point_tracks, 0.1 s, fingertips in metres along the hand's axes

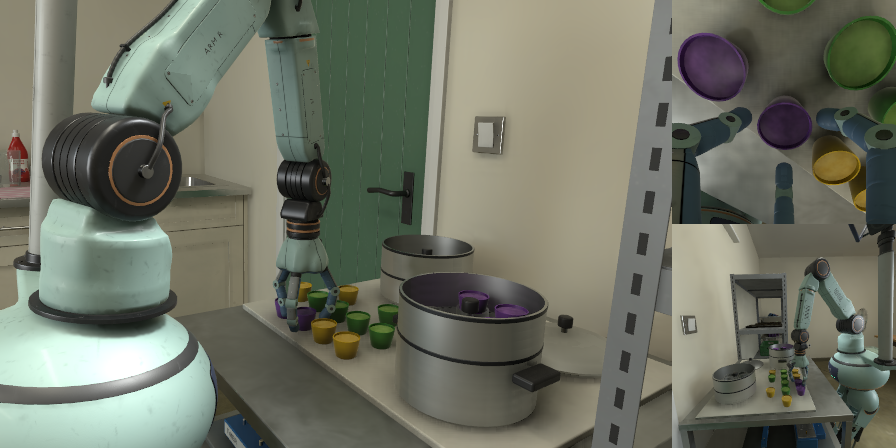R -64 168 951, -3 98 19, 73 16 -66, 66, tips 0 -41 147, 35 21 147, -36 21 147. Base. Camera 394, 3 -98 -19
0: (301.8, 251.1, 0.928)
1: (284.6, 308.3, 0.979)
2: (317.1, 321.1, 0.922)
3 thumb: (0.000, -0.041, 0.147)
4 index: (0.035, 0.021, 0.147)
5 middle: (-0.036, 0.021, 0.147)
base: (0.000, 0.000, 0.000)

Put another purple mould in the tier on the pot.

0: (301.8, 251.0, 0.928)
1: (285.6, 308.6, 0.977)
2: (315.9, 320.6, 0.924)
3 thumb: (0.000, -0.034, 0.147)
4 index: (0.033, 0.019, 0.148)
